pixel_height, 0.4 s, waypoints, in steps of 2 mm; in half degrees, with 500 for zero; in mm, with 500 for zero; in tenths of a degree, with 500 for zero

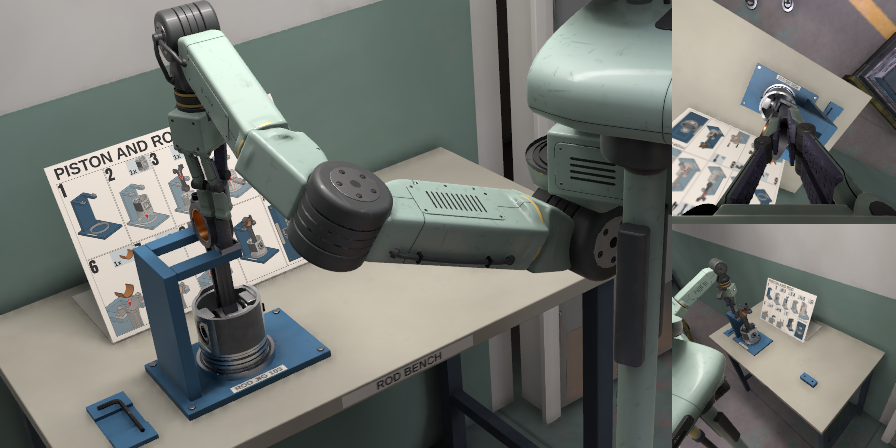R -236 657 1333, 0 100 0, -50 0 -87, 9. Base. Camera 1711, -5 47 88, 99 11 0

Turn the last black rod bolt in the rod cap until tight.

R218201527500494500512 B500500500
